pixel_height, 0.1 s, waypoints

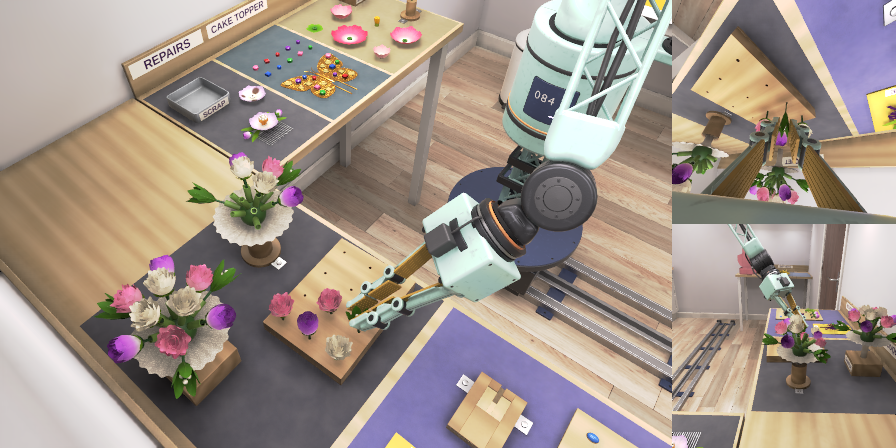R 39 683 383, -70 70 -10, 14 0 -99, 19. Camera 778, -1 77 64, 100 1 0

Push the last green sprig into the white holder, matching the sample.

R364310098501500500497
